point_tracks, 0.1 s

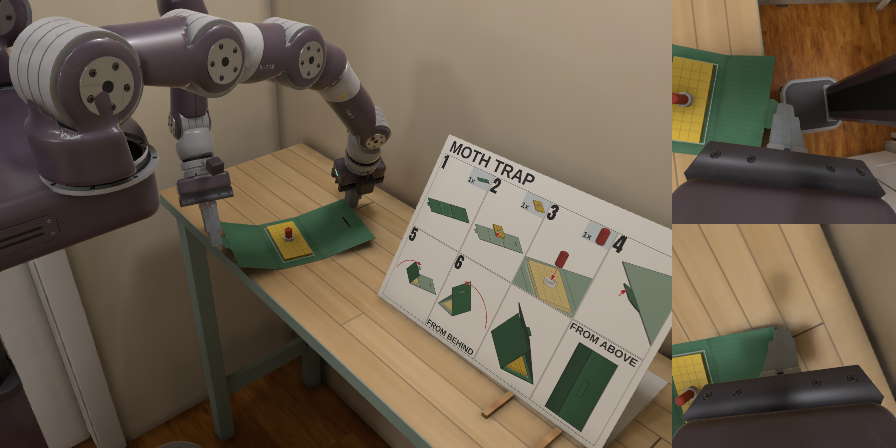R 33 -51 1285, -13 56 82, 93 -23 30, 0. L -226 30 1138, 20 98 8, -93 21 -31, 0. Base. Camera 695, -1 -83 -55
0: (359.5, 162.7, 1.186)
1: (346.1, 199.9, 1.282)
2: (354.8, 197.9, 1.288)
10: (200.7, 176.2, 1.129)
11: (209.2, 240.4, 1.135)
12: (219.7, 238.1, 1.141)
base: (0.000, 0.000, 0.000)

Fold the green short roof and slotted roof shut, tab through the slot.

0: (359.4, 162.9, 1.186)
1: (345.9, 200.1, 1.282)
2: (354.6, 198.1, 1.288)
10: (203.3, 175.6, 1.130)
11: (211.8, 239.7, 1.136)
12: (222.3, 237.4, 1.142)
